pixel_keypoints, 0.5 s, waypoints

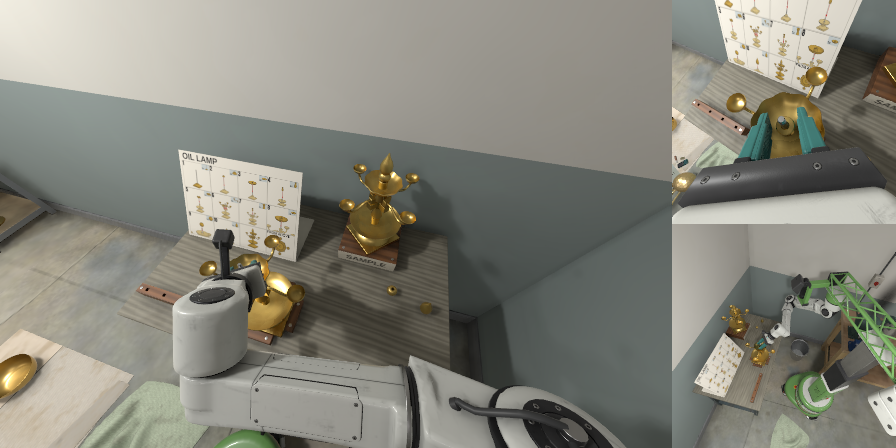R -196 100 475, -24 -7 97, 94 -27 21, 37. Base. Head 75 52. Camera 679, 0 -62 -79

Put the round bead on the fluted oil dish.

R396606443392580456424565460 B500500500 E499500
